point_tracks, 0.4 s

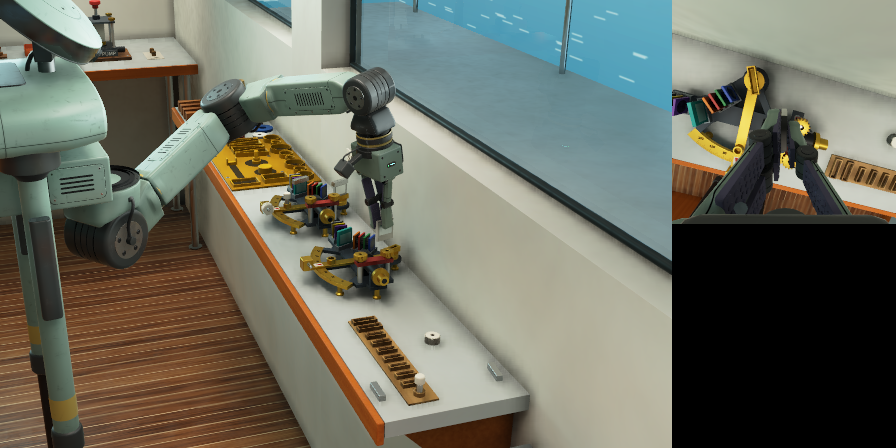R 88 -11 1691, 13 88 46, 56 32 -76, 5. Base. Camera 776, 1 -92 -38
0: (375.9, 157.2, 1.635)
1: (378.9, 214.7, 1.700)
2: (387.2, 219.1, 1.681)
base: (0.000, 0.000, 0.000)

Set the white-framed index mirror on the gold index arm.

0: (383.8, 161.5, 1.704)
1: (386.1, 216.5, 1.769)
2: (393.4, 219.6, 1.755)
